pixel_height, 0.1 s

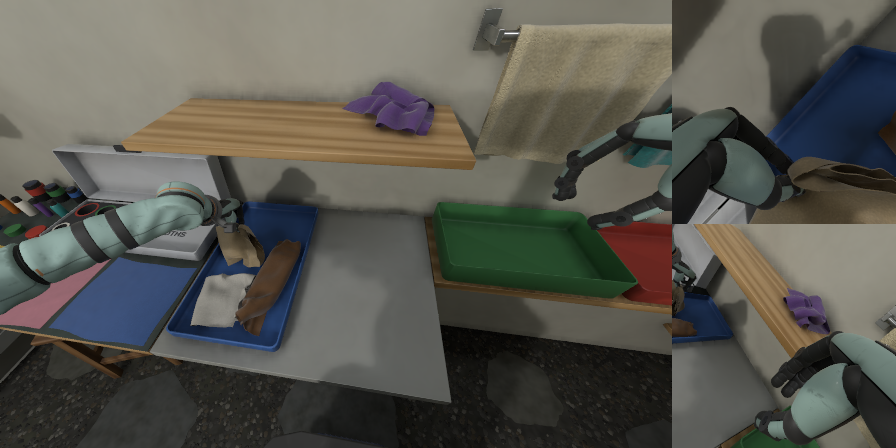R 241 163 181, -22 97 10, -33 -17 93, 24, tips 13 21 104, 18 58 105, 3 58 105. L -262 452 442, 1 100 9, -14 10 -98, 0, tips 11 -31 104, 14 -42 105, 6 -38 53. Base. Head 9 36. Camera 546, -2 71 70, 100 3 0

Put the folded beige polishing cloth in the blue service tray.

R583203382500500500499t500500500i500501500m500500500 L243224084499500500500t506470485i506528483m500500500 B500500500 E500500
